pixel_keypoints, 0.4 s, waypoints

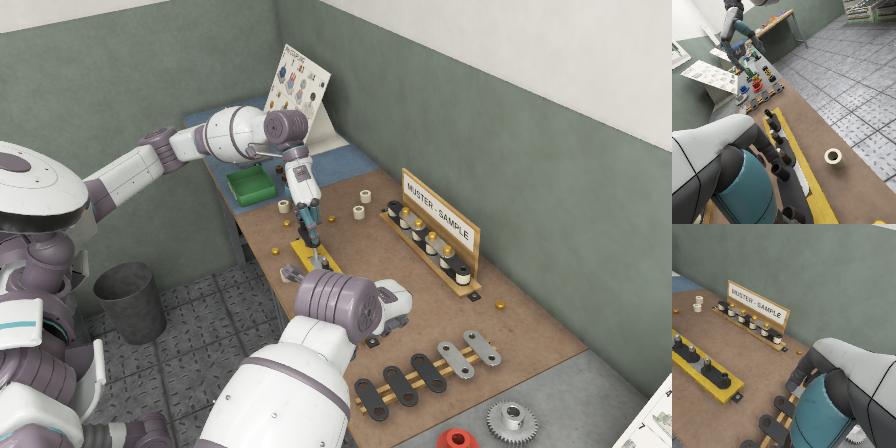R 63 188 879, -6 68 73, 77 -44 47, 54, tips 22 7 153, 21 108 155, 9 54 93. L -69 9 1286, 11 81 58, -40 -50 77, 52, tips 22 -8 153, 22 -105 155, 9 -56 79. Base. Camera 1693, -10 -81 -58

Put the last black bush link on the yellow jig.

R545603500521680502551648499t500500500m500500500 L466458514469509508477526518t500489500i501510500m500500500 B500500500
